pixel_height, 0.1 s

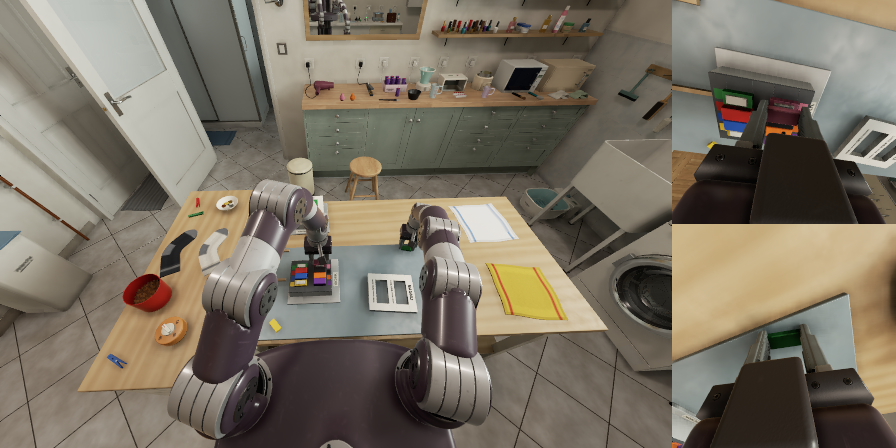R 316 828 574, -1 100 1, 98 1 -18, 44. L -64 749 456, -1 100 -1, 100 1 4, 44. Base. Camera 854, 0 76 65, 100 0 0

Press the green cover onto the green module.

R406245026500500500489 L319260093501500499489 B500500500
